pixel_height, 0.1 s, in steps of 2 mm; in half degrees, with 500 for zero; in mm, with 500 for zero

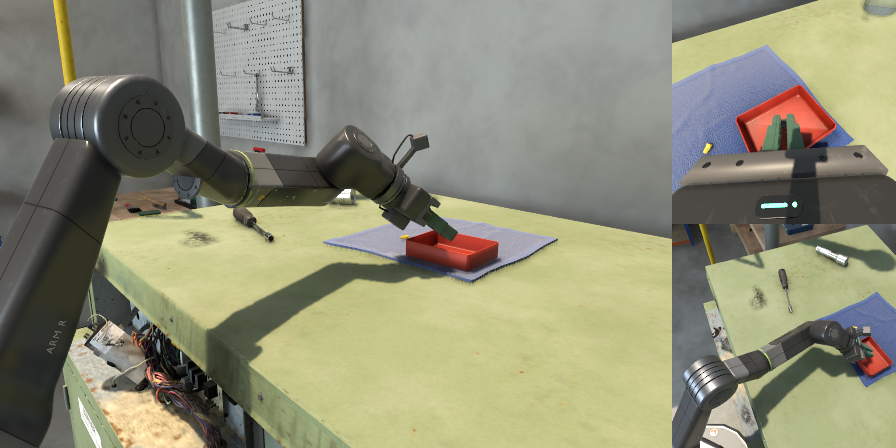R 188 234 852, 75 62 24, 30 0 -95, 7. Camera 1437, 0 25 97, 100 1 0

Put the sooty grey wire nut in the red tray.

R450239593500500500493
